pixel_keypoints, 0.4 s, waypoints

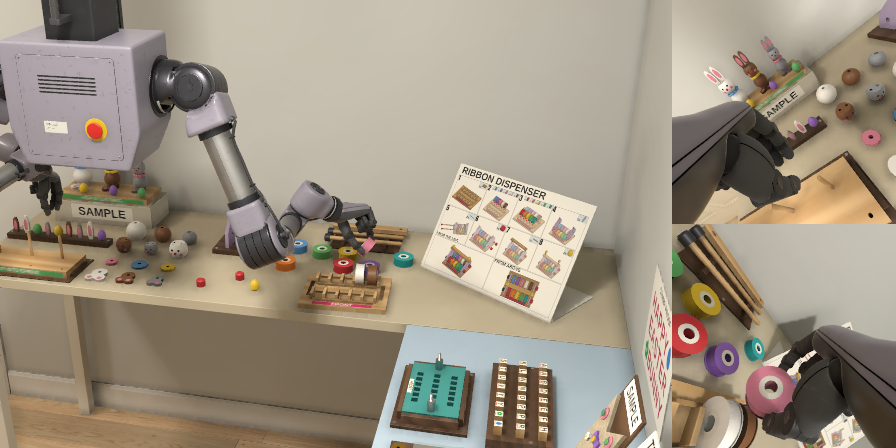R 81 48 2207, 52 82 23, 51 -52 69, 31, tips 15 14 124, 23 76 125, 5 45 63, -12 43 56, -28 40 51. L -759 -43 2279, 0 92 40, -21 39 -90, 20, tips 15 -30 125, 22 -65 126, 5 -64 125, -11 -40 67, -27 -37 59. Base. Camera 1849, 0 -92 -40

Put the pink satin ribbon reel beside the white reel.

R484480498517531495521522492t506535490i497466488m500500500r500499500l500500500 L210411500212480498221469502t500500500i500501500m500500500r500499500l500500500 B500500500
